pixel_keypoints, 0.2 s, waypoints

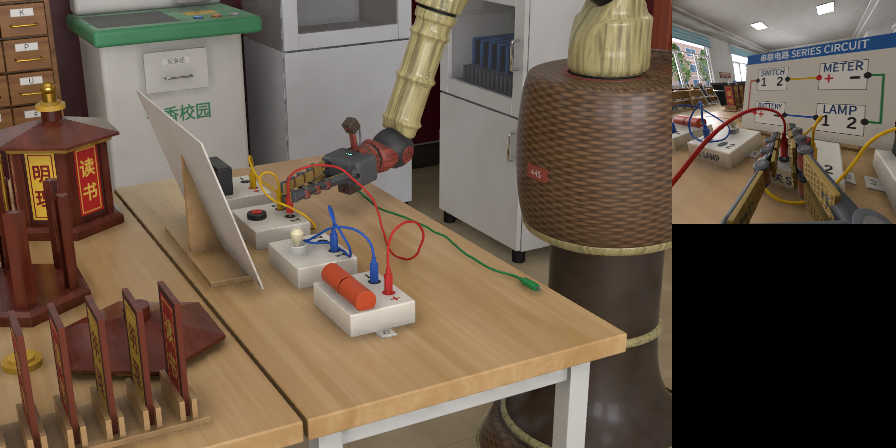R -74 -56 1750, -67 34 -65, -73 -22 64, 12. Camera 1407, -3 -94 -35

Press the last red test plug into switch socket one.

R503430502462463505455460500
